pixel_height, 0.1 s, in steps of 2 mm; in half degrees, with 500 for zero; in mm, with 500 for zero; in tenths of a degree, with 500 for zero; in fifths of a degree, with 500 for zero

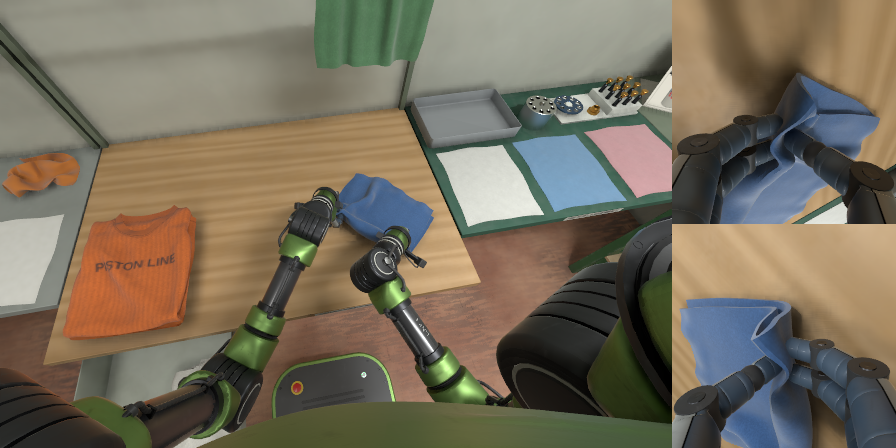R 168 740 356, 25 89 37, -51 45 -74, 1, tips 0 -9 144, 12 9 145, -12 10 145. L 3 740 468, 25 89 37, 9 -40 91, 1, tips 0 9 143, 12 -9 145, -12 -10 145. Base. Head -10 60. Camera 1597, 0 87 50, 100 0 0

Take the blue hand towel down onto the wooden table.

R392253422502500498499t500512494i500491496m500491496 L332218421503500498499t500490495i500509496m500509496 E500500
